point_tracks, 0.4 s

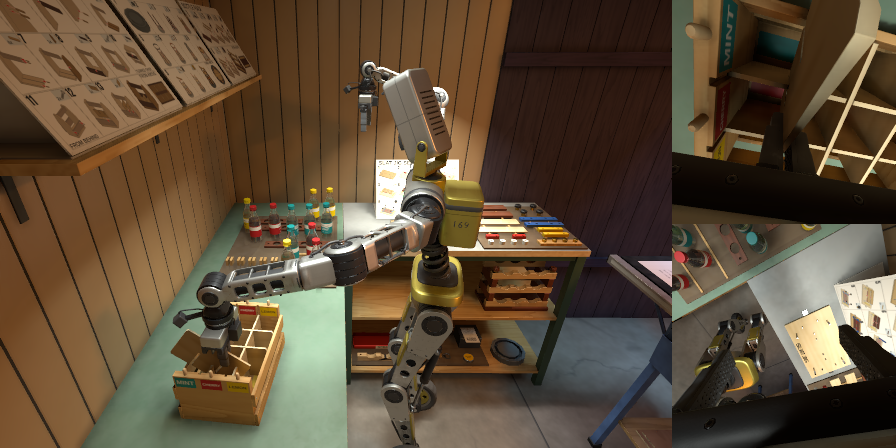R 120 -397 1486, 0 89 45, 23 -44 87, 110. L -267 327 894, -2 89 45, 10 -45 89, 4. Base. Camera 826, 0 -89 -45
0: (366.2, 93.0, 1.432)
1: (362.2, 127.8, 1.430)
2: (367.5, 121.2, 1.543)
10: (218.3, 320.0, 0.839)
11: (226.3, 354.5, 0.904)
12: (222.6, 362.2, 0.883)
base: (0.000, 0.000, 0.000)

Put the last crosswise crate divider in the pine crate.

0: (364.3, 93.0, 1.429)
1: (360.6, 128.0, 1.427)
2: (366.0, 121.2, 1.539)
10: (218.0, 332.3, 0.855)
11: (226.6, 365.9, 0.919)
12: (223.6, 372.5, 0.901)
